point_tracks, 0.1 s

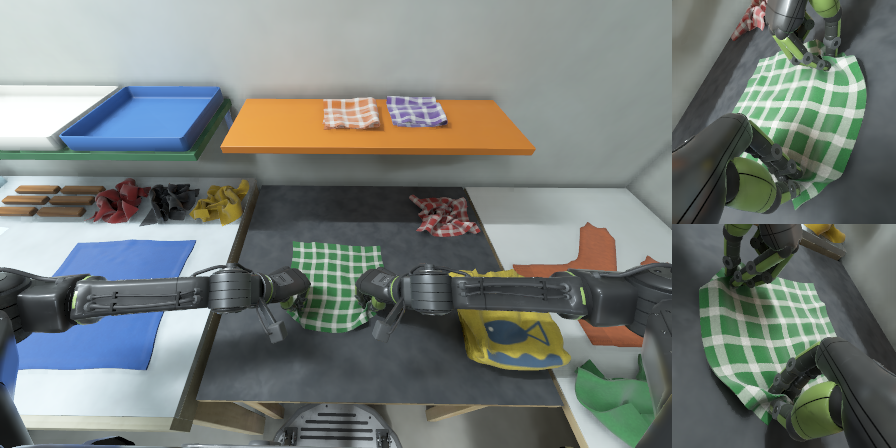R 80 194 623, 2 66 75, -69 -54 49, 0, tips 17 41 122, 24 53 125, 6 52 124, -10 43 56, -22 42 51. L -92 192 622, 0 65 76, -72 53 -46, 0, tips 14 -35 126, 25 -46 124, 7 -50 127, -10 -41 57, -22 -41 52. Base. Camera 611, 0 -66 -75
0: (372.8, 278.6, 0.533)
1: (371.2, 306.5, 0.618)
2: (365.0, 300.7, 0.627)
3: (0.017, 0.041, 0.122)
4: (0.024, 0.053, 0.125)
5: (0.006, 0.052, 0.124)
6: (-0.010, 0.043, 0.056)
7: (-0.022, 0.042, 0.051)
10: (290.2, 278.4, 0.531)
11: (293.5, 305.8, 0.617)
12: (300.0, 300.2, 0.626)
13: (0.014, -0.035, 0.126)
14: (0.025, -0.046, 0.124)
15: (0.007, -0.050, 0.127)
16: (-0.010, -0.041, 0.057)
17: (-0.022, -0.041, 0.052)
base: (0.000, 0.000, 0.000)

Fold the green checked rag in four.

0: (372.1, 279.1, 0.533)
1: (370.9, 307.1, 0.617)
2: (364.6, 301.3, 0.627)
3: (0.018, 0.057, 0.116)
4: (0.021, 0.045, 0.122)
5: (0.005, 0.045, 0.121)
7: (-0.022, 0.042, 0.052)
10: (290.4, 278.6, 0.532)
11: (293.5, 306.0, 0.618)
12: (300.0, 300.4, 0.627)
13: (0.017, -0.063, 0.115)
14: (0.020, -0.036, 0.120)
15: (0.004, -0.037, 0.119)
17: (-0.021, -0.042, 0.051)
